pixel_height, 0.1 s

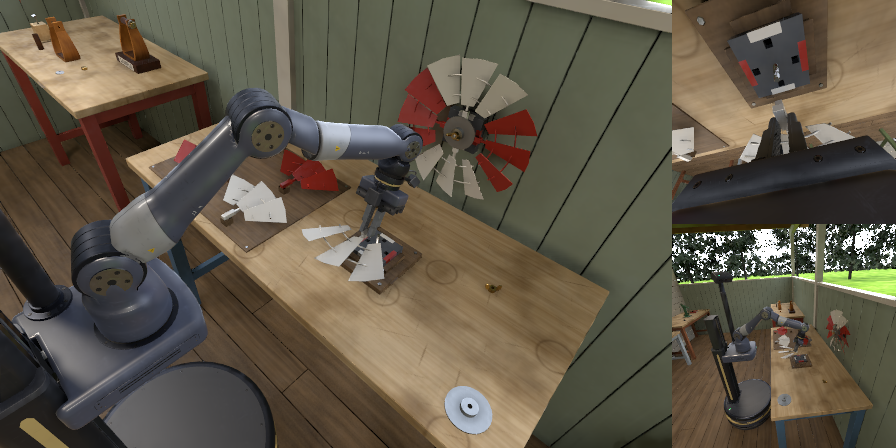R 106 657 697, -27 93 -26, 73 1 -69, 13. Base. Camera 779, 3 68 73, 100 -4 0

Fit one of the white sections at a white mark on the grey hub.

R368232112499500500487 B500500500
